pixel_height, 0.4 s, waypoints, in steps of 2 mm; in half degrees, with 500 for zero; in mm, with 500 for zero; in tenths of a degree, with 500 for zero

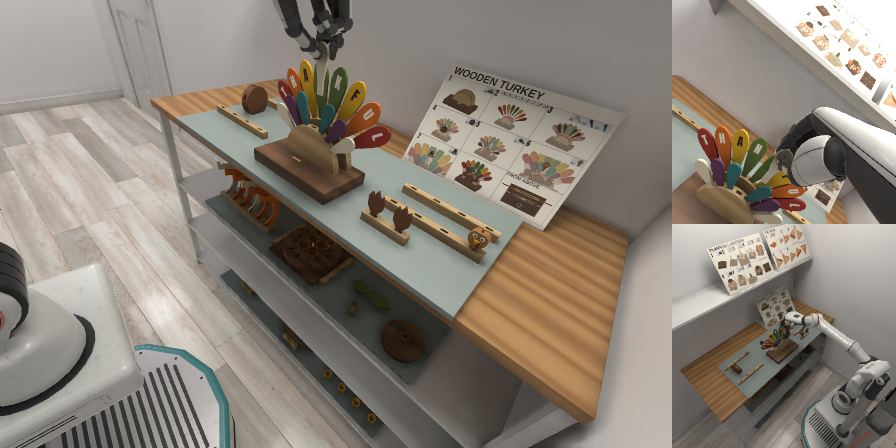R -23 139 667, 26 91 31, 56 -40 73, 0, tips 25 75 170, 31 95 179, 5 95 178, -14 57 94, -31 56 85. Base. Camera 1297, 8 65 76, 99 -12 0

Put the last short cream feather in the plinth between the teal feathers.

R310079552501500499501t501511495i499490498m500495499r500500500l500500500 B500500500
